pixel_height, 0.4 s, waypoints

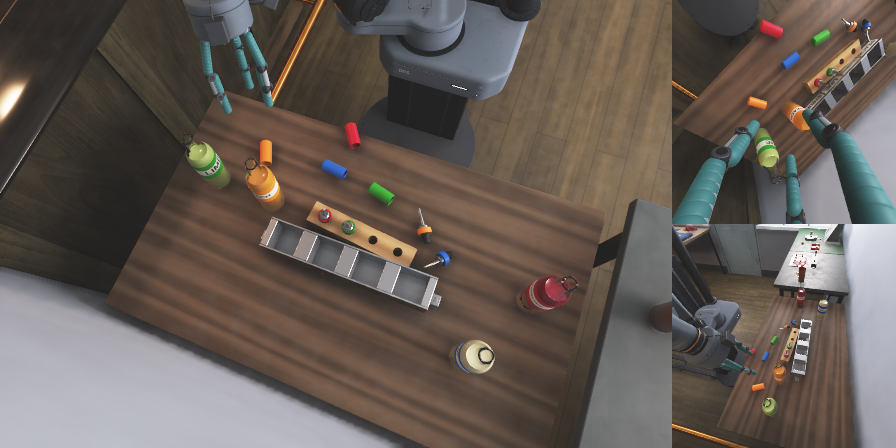R -231 735 493, 5 93 -37, 92 -19 -35, 77. Camera 984, -8 95 30, 100 8 0

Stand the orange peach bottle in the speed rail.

R244137228467502496479
